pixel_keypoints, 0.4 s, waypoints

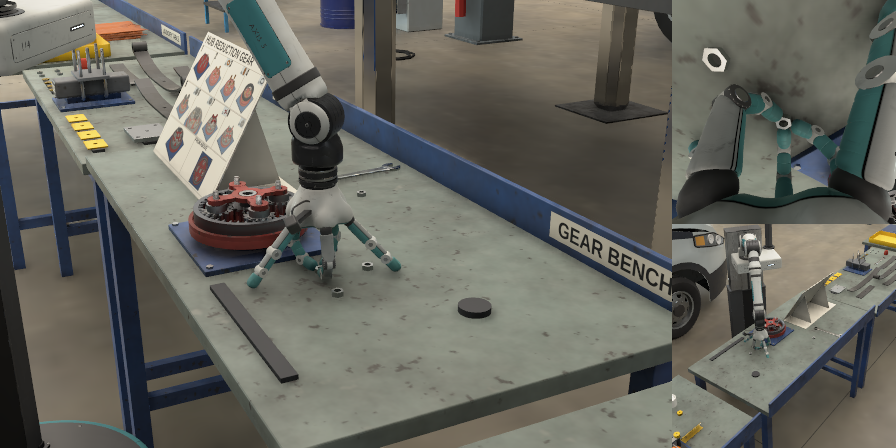R -24 77 1398, 2 93 36, -24 -35 91, 17, tips 0 -16 133, 113 -37 129, 10 14 133, -10 13 133, -112 -37 129. Base. Camera 584, -2 -93 -37

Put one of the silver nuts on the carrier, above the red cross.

R482461499486571505482564493t500505496i492503507m497496497r503496497l508503507 B501500500
